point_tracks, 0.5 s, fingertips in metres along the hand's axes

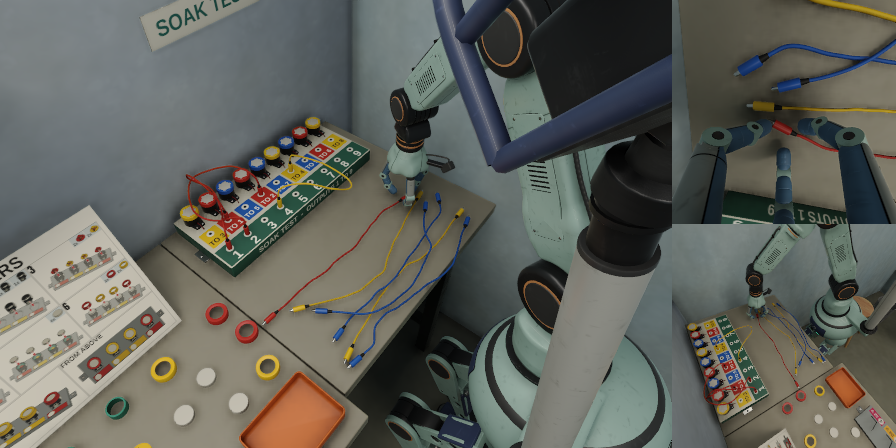R 164 -76 1054, 5 63 77, -82 46 -33, 36, tips 0 -25 146, 23 13 146, -23 13 147. Base. Camera 781, -3 -65 -76
0: (407.5, 153.5, 0.961)
1: (412.3, 186.3, 1.063)
2: (394.4, 196.4, 1.045)
3 thumb: (0.000, -0.025, 0.146)
4 index: (0.023, 0.013, 0.146)
5 middle: (-0.023, 0.013, 0.147)
base: (0.000, 0.000, 0.000)

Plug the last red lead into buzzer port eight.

0: (407.5, 155.3, 0.965)
1: (411.7, 188.1, 1.066)
2: (395.1, 197.7, 1.049)
4 index: (0.018, 0.010, 0.147)
5 middle: (-0.019, 0.011, 0.147)
